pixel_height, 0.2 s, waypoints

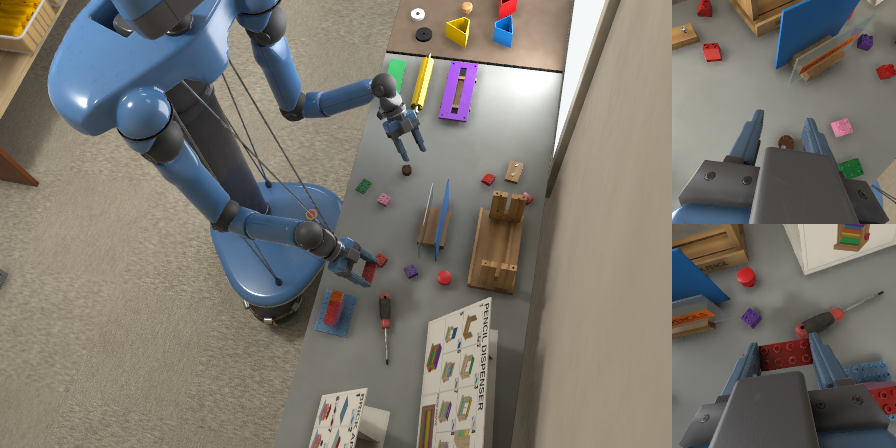R -118 1668 675, 65 73 -21, -31 0 -95, 62. L 28 1662 1057, 34 73 -59, -86 0 -51, 50. Base. Camera 1779, -11 89 44, 99 13 0

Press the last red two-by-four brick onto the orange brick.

R354280121500499500490 L413151117 B500500500
